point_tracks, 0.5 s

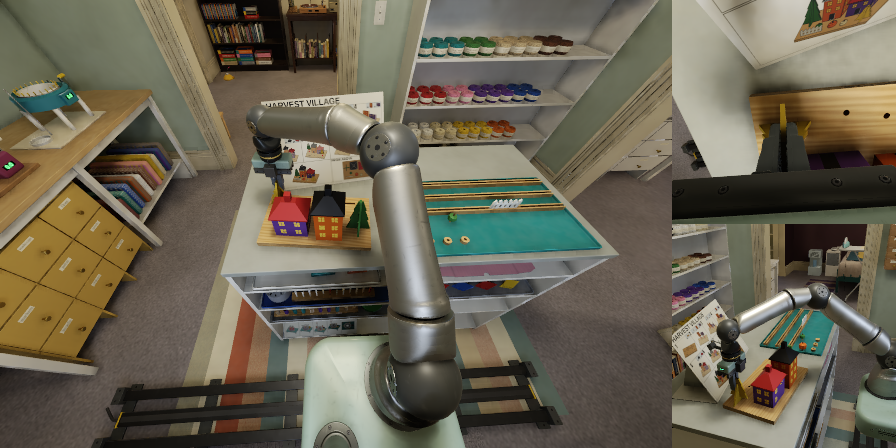R -188 -122 747, 0 62 78, 100 5 -4, 5. Base. Head -2 51. Camera 591, 0 -62 -78
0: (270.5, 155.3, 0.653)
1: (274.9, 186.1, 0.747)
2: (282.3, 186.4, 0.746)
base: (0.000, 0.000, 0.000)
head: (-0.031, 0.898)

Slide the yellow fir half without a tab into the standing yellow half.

0: (272.0, 161.7, 0.669)
1: (276.8, 191.1, 0.763)
2: (282.7, 191.3, 0.763)
